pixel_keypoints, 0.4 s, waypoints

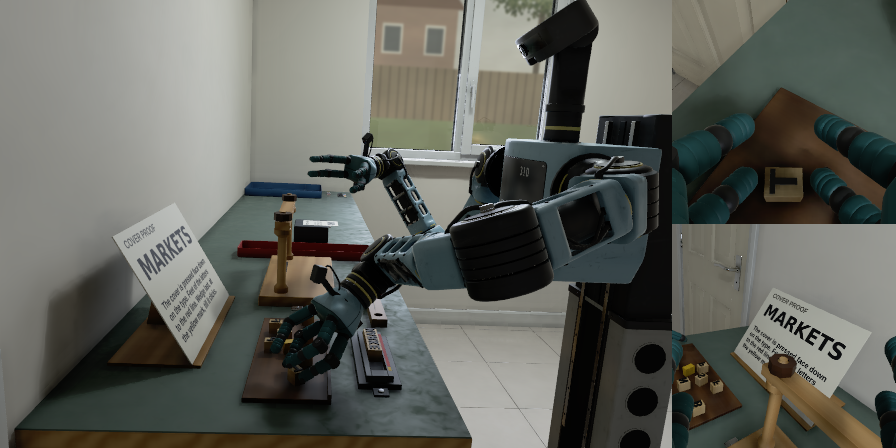R -4 -118 1213, -65 19 -74, -75 -34 57, 112, tips 19 -66 131, 19 66 131, -19 66 131, -19 -66 131. L -66 206 779, -69 66 -31, -55 -19 81, 33, tips 19 25 131, 19 -25 131, -19 -24 131, -19 25 131. Base. Camera 403, 5 -98 -19

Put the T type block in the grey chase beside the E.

R528416500518436500477413500 L509617501450693493462708508t500493500i500508499m500508499r500492499 B500500500
